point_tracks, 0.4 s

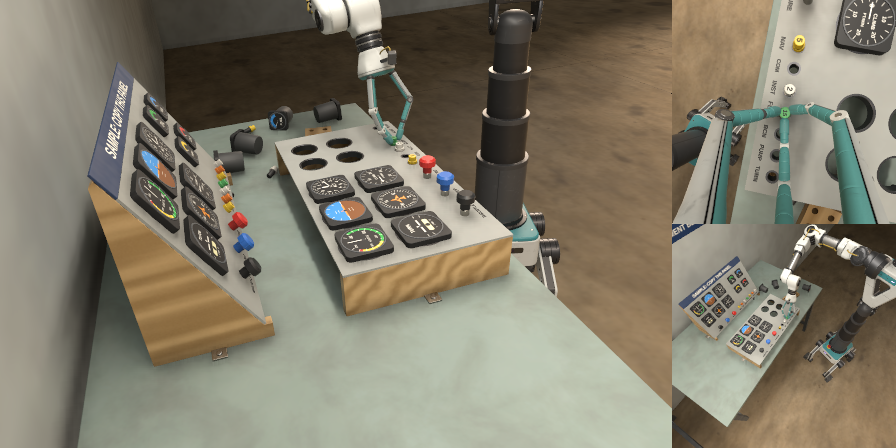R 133 -203 1236, 27 94 22, -96 24 16, 11, tips 0 -11 198, 12 7 200, -9 6 198. Base. Camera 1392, -8 -85 -53
0: (379.1, 85.2, 1.210)
1: (398.4, 134.5, 1.233)
2: (385.3, 138.1, 1.238)
3: (0.000, -0.011, 0.198)
4: (0.012, 0.007, 0.200)
5: (-0.009, 0.006, 0.198)
base: (0.000, 0.000, 0.000)

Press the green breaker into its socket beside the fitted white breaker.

0: (376.1, 78.8, 1.207)
1: (396.0, 128.2, 1.229)
2: (382.3, 131.9, 1.236)
3: (0.000, -0.013, 0.198)
4: (0.013, 0.008, 0.200)
5: (-0.010, 0.006, 0.197)
